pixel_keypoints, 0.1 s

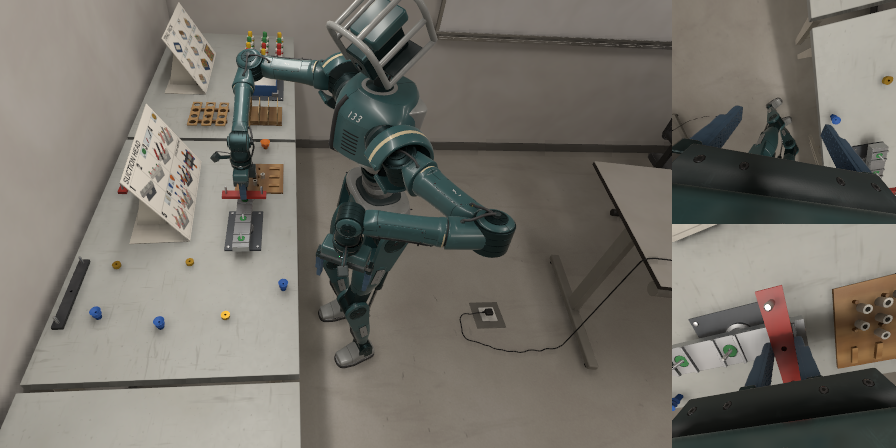R -315 -109 1490, -8 69 72, -7 -72 69, 29. L 15 134 1094, -8 69 72, -93 -30 19, 110. Base. Camera 1970, 7 -69 -72

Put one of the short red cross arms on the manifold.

R405412503407459505408447500
